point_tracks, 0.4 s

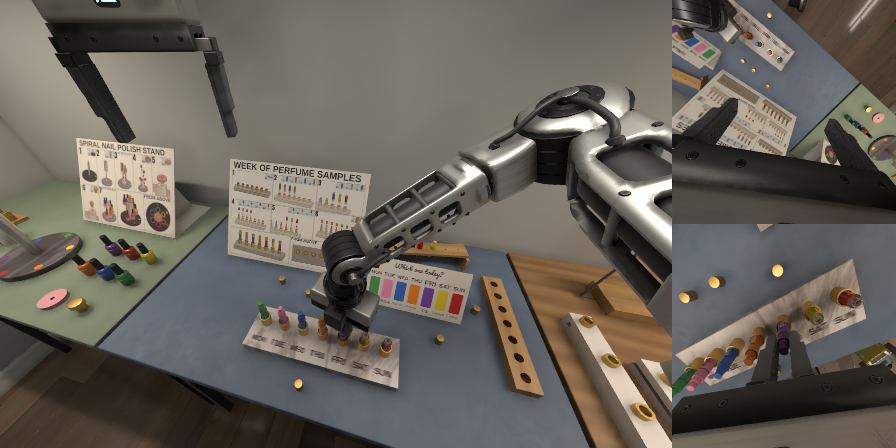R 15 207 452, 0 77 64, 88 31 -37, 15. L -191 -116 269, 0 77 64, -99 10 -12, 110. Base. Camera 547, 0 -77 -64
0: (343.6, 291.6, 0.375)
1: (334.8, 321.4, 0.459)
2: (350.1, 329.5, 0.446)
10: (112.6, -19.1, 0.192)
11: (116.6, 129.6, 0.261)
12: (232.8, 124.2, 0.277)
base: (0.000, 0.000, 0.000)

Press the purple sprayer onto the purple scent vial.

0: (343.6, 292.8, 0.378)
1: (338.0, 323.8, 0.459)
2: (346.8, 328.5, 0.451)
10: (112.2, -19.6, 0.192)
11: (116.4, 129.3, 0.261)
12: (232.7, 123.9, 0.277)
